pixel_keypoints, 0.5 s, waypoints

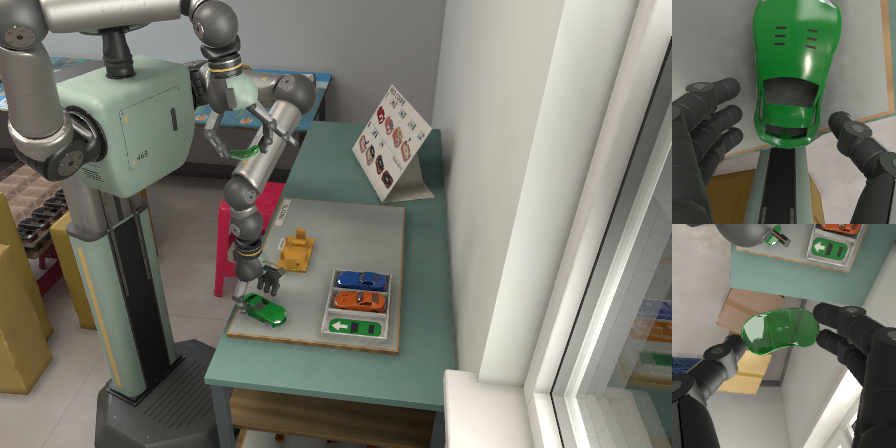R -176 -146 1081, 13 85 51, 98 -19 6, 57, tips 0 -40 145, 23 31 147, 0 34 147, -23 93 137. L -204 186 1419, 1 81 59, -55 49 -67, 71, tips 0 46 144, 23 -42 146, 0 -42 146, -23 -43 146. Base. Camera 995, 2 -83 -55

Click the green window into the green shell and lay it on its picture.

R395296500393390500424382500t500505499i500498499m500497499r500500500 L415559505410626509429602501t500492500i500509500m500509500r500509500 B500500500
